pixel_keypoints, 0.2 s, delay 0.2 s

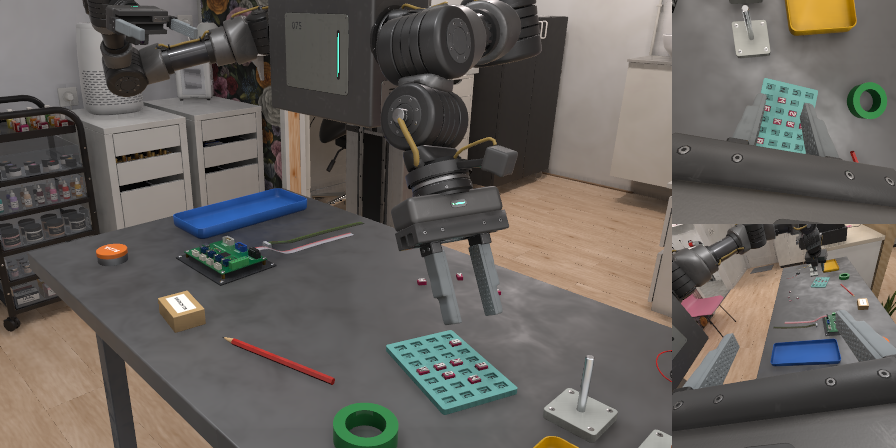R -325 -366 1142, 75 43 -50, -64 25 -73, 110. L 140 87 616, 21 97 -16, -92 14 -37, 40. Camera 383, 0 -93 -36

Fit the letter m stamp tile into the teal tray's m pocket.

L603443504605615505653599505
